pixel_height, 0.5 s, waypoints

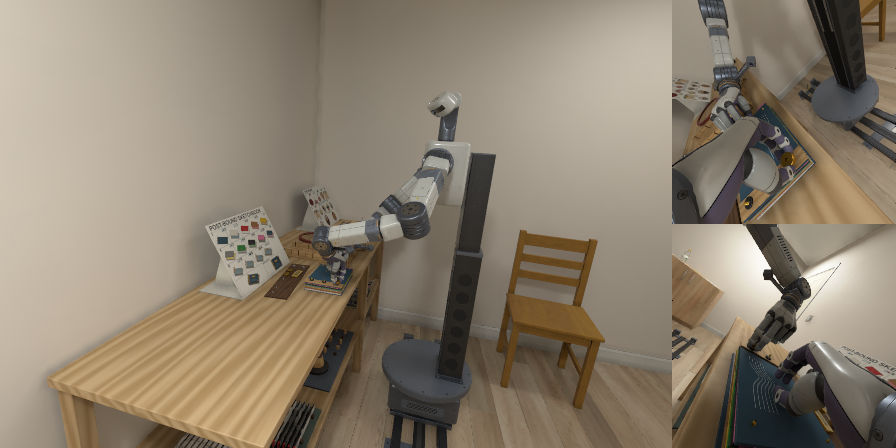R 25 540 1330, -32 74 -58, -36 -67 -65, 9, tips 16 37 122, 24 61 125, 7 61 125, -10 40 66, -21 39 59. L 31 535 1201, 0 100 0, -46 0 -89, 14, tips 15 -33 123, 24 -63 125, 6 -60 124, -10 -43 56, -22 -42 50. Base. Camera 590, 1 25 97, 100 -5 0

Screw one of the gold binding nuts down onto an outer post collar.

R334271036502501500533t498466504i500500500m500500500r500500500l500500500 L335280055500501500507t501504500i500495500m500496500r500501500l501500500 B500500500
